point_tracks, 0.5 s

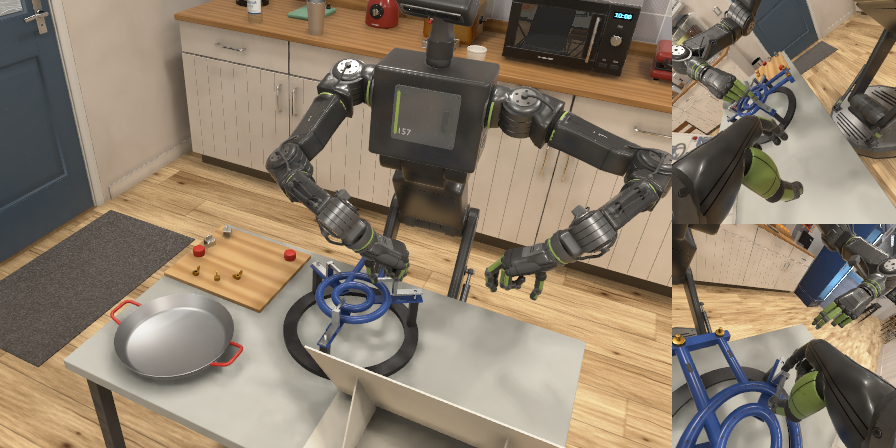R 113 116 1294, 3 76 65, 99 -9 7, 26, tips 15 19 124, 15 74 125, 7 45 63, -10 43 56, -22 42 51. L 378 138 1259, -3 80 59, 93 23 -28, 66, tips 15 -6 124, 23 -87 125, 6 -87 125, -10 -40 66, -22 -39 60. Base. Camera 967, 3 -83 -56
0: (388.5, 235.4, 1.216)
1: (376.3, 277.4, 1.293)
2: (397.0, 275.3, 1.296)
3: (0.015, 0.019, 0.124)
4: (0.015, 0.074, 0.125)
5: (0.007, 0.045, 0.063)
6: (-0.010, 0.043, 0.056)
7: (-0.022, 0.042, 0.051)
10: (525.4, 243.9, 1.188)
11: (534.0, 293.7, 1.247)
12: (492.7, 282.9, 1.271)
13: (0.015, -0.006, 0.124)
14: (0.023, -0.087, 0.125)
15: (0.006, -0.087, 0.125)
16: (-0.010, -0.040, 0.066)
17: (-0.022, -0.039, 0.060)
base: (0.000, 0.000, 0.000)

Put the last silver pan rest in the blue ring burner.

0: (388.8, 239.4, 1.221)
1: (379.7, 280.4, 1.298)
2: (393.5, 279.1, 1.301)
3: (0.017, 0.034, 0.121)
4: (0.017, 0.060, 0.122)
6: (-0.010, 0.043, 0.057)
10: (525.4, 243.9, 1.188)
11: (534.1, 293.7, 1.247)
12: (492.7, 282.9, 1.271)
14: (0.024, -0.088, 0.126)
15: (0.006, -0.088, 0.125)
16: (-0.010, -0.040, 0.065)
17: (-0.021, -0.039, 0.059)
